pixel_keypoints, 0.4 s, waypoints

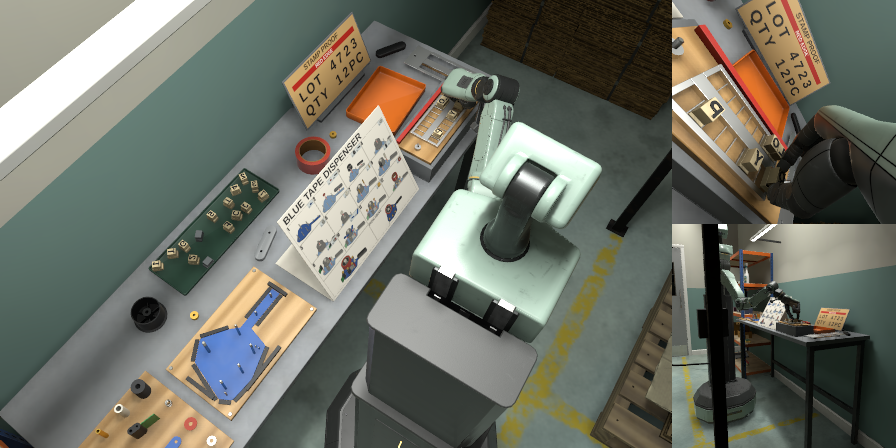R 357 -355 1726, 26 10 96, -79 -55 27, 7, tips 20 37 149, 21 73 150, 8 54 76, -13 52 67. Base. Camera 2296, -2 -50 -87

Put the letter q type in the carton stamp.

R619297502624319503619314501t501512497i502488496m500500500r500500500 B500500500
